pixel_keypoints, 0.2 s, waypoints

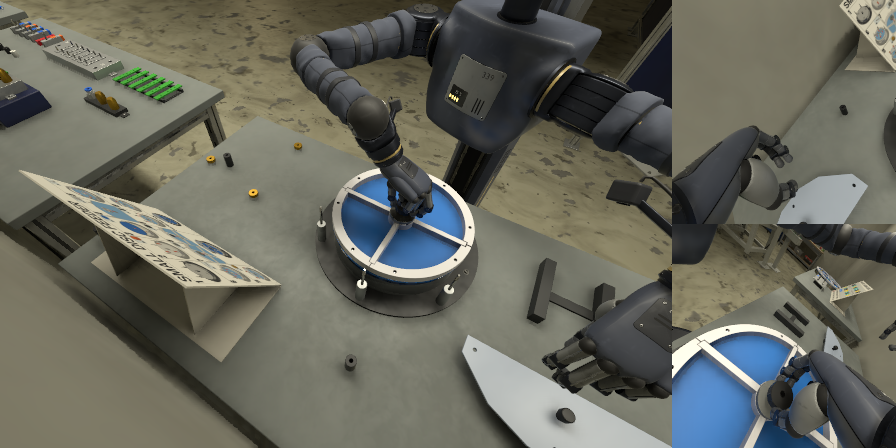R 152 -41 668, -2 59 81, 89 38 -25, 32, tips 13 24 124, 24 71 125, 6 70 124, -10 40 60, -21 40 55. L 289 164 380, -1 60 80, 79 -49 38, 24, tips 15 -27 125, 24 -66 126, 6 -66 125, -10 -40 66, -22 -39 60. Base. Camera 641, 1 -60 -80

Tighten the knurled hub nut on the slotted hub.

R580409502561464503575478498t504519495i499490498m500491497r500500499l501501499 L807645500738675502718713498t500500500i500500500m500500500r500500500l500500500 B500500500
